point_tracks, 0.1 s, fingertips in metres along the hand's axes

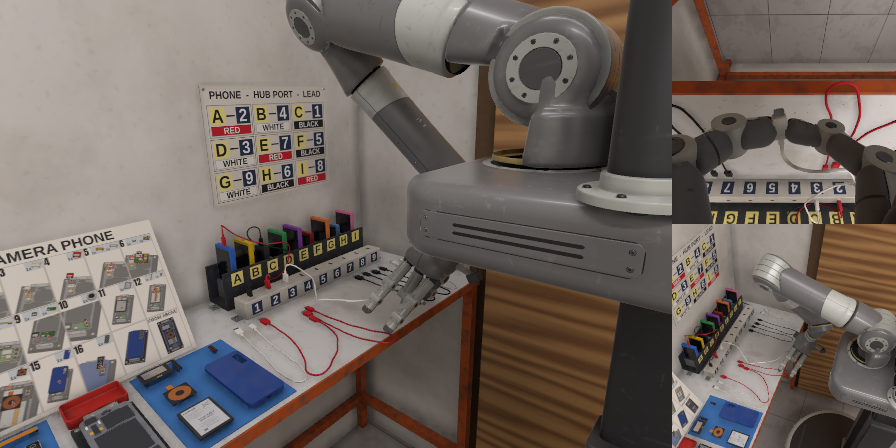R 175 170 905, -21 83 51, -74 20 -64, 5, tips 0 -18 157, 30 126 155, 0 10 160, -30 126 156. Base. Camera 1267, -4 -96 -27
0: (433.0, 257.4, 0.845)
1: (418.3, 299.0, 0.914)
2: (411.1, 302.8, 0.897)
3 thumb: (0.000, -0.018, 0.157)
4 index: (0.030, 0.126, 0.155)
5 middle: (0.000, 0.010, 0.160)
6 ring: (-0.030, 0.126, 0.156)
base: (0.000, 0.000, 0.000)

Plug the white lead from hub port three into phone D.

0: (444.6, 277.0, 0.837)
1: (422.4, 312.9, 0.913)
2: (416.7, 315.9, 0.900)
3 thumb: (0.000, -0.005, 0.150)
4 index: (0.030, 0.125, 0.156)
5 middle: (0.000, -0.012, 0.145)
6 ring: (-0.030, 0.126, 0.155)
